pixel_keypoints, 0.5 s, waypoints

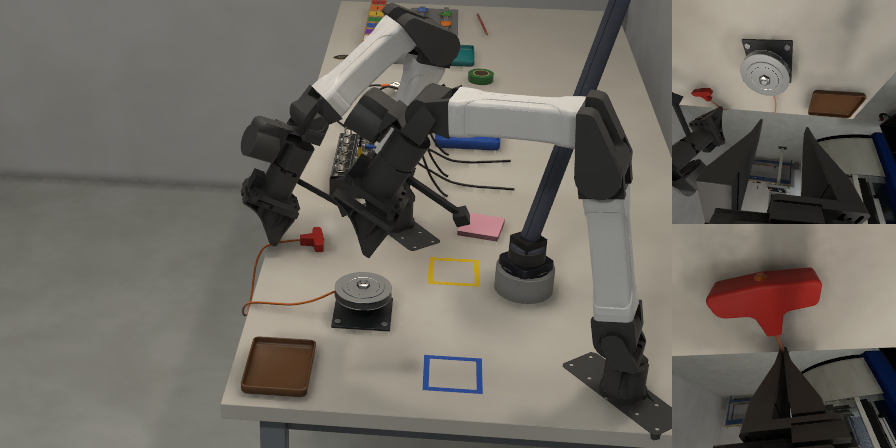R -111 29 2042, -45 81 37, 17 48 -86, 2. L 59 28 1731, -47 68 56, -30 48 -83, 54. Camera 1037, 1 -87 -49

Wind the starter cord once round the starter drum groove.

R461403488432483487433489489 L573410522518491526542470523
